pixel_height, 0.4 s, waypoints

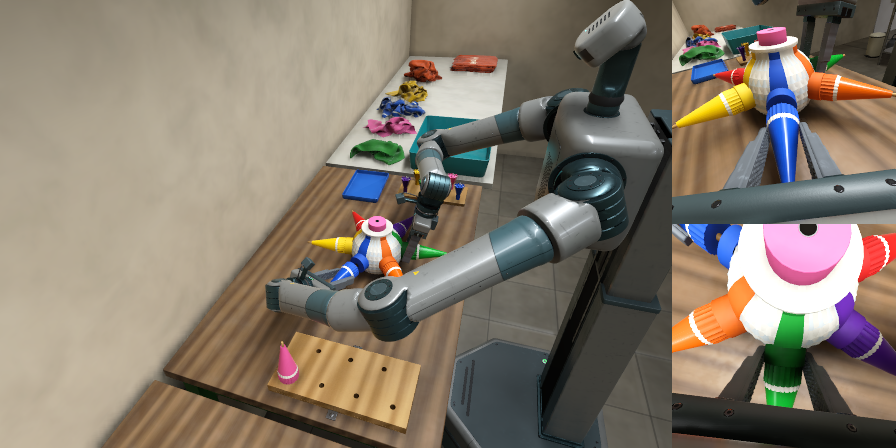R 182 864 1015, -25 97 7, 24 0 97, 56. L -25 860 910, 60 42 68, 75 0 -67, 45. Base. Camera 930, -3 59 81, 100 5 0

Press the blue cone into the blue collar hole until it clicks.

R407251067499500500494 L346273070500500499496 B500500500
